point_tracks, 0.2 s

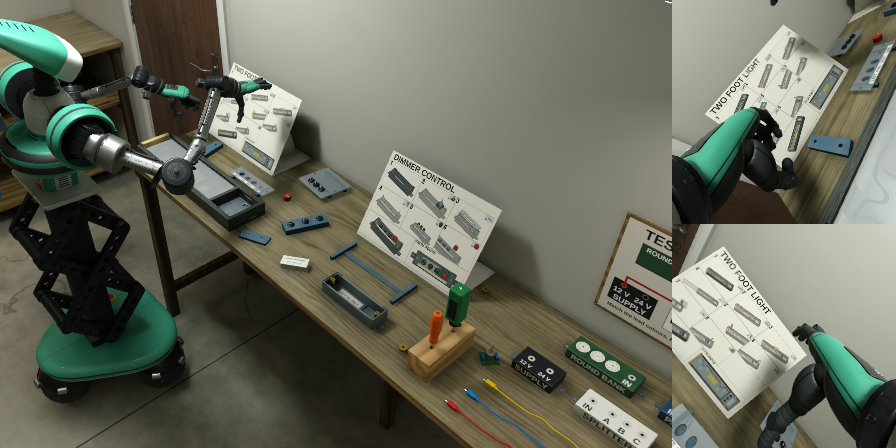R -289 -406 2223, 26 61 75, 43 -77 47, 96, tips 15 -36 106, 21 129 107, 4 130 108, -13 131 104, -30 123 86. L -558 -418 2441, 25 70 67, -95 29 5, 21, tips 16 -22 107, 17 -72 107, 6 -43 74, -10 -40 66, -21 -39 60. Base. Camera 2232, 2 -78 -62
0: (238.5, 78.6, 2.132)
1: (243.2, 117.1, 2.195)
2: (259.6, 94.2, 2.250)
3: (0.015, -0.036, 0.106)
4: (0.021, 0.129, 0.107)
5: (0.004, 0.130, 0.108)
6: (-0.013, 0.131, 0.104)
7: (-0.030, 0.123, 0.086)
10: (174.8, 86.5, 2.361)
11: (183.0, 114.7, 2.442)
12: (193.2, 111.4, 2.440)
13: (0.016, -0.022, 0.107)
14: (0.017, -0.072, 0.107)
15: (0.006, -0.043, 0.074)
16: (-0.010, -0.040, 0.066)
17: (-0.021, -0.039, 0.060)
base: (0.000, 0.000, 0.000)

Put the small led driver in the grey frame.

3: (0.016, -0.036, 0.106)
6: (-0.013, 0.130, 0.105)
7: (-0.031, 0.125, 0.083)
10: (179.5, 85.2, 2.360)
11: (188.5, 113.7, 2.440)
12: (198.5, 109.2, 2.441)
13: (0.016, -0.021, 0.107)
14: (0.016, -0.072, 0.107)
15: (0.006, -0.043, 0.075)
17: (-0.021, -0.039, 0.059)
